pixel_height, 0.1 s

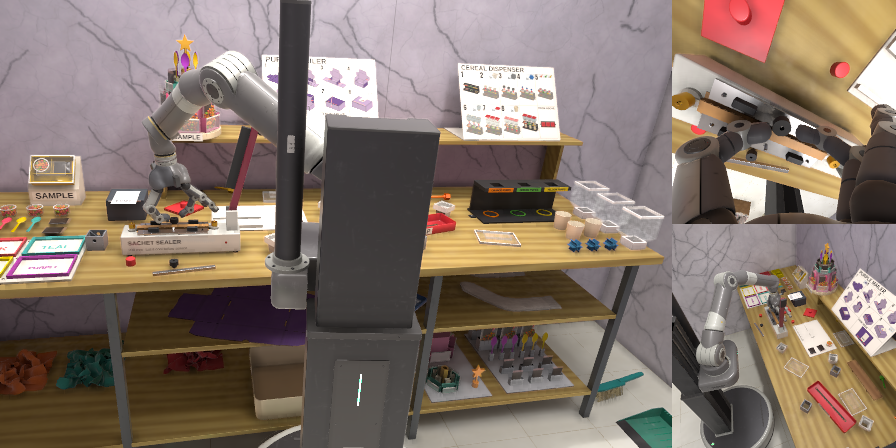R -442 647 1460, 7 100 5, 77 -9 63, 29, tips 0 -28 157, 30 115 165, 0 25 160, -30 118 162. Base. Camera 739, 3 40 92, 100 -7 0

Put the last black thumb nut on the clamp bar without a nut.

R174215098500500500499t500500500i500508494m500500500r500506496 B500500500
